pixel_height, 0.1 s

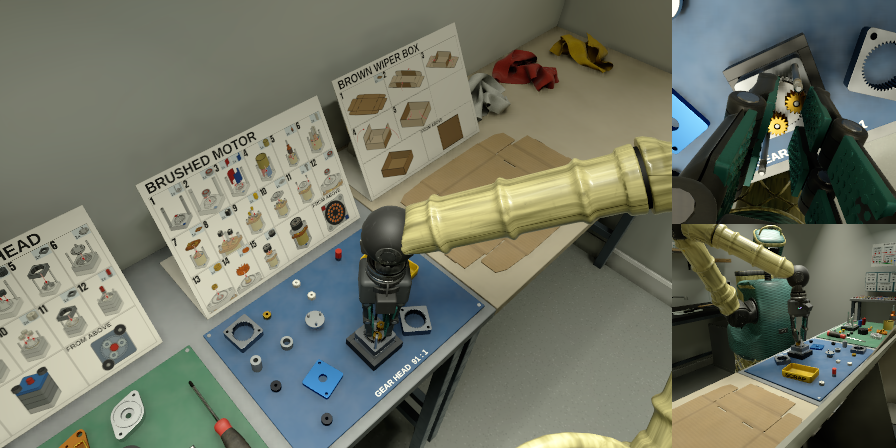R 85 801 497, 0 100 0, 100 0 2, 20. Camera 890, 1 74 67, 100 -1 0

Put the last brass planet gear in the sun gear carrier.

R379311114
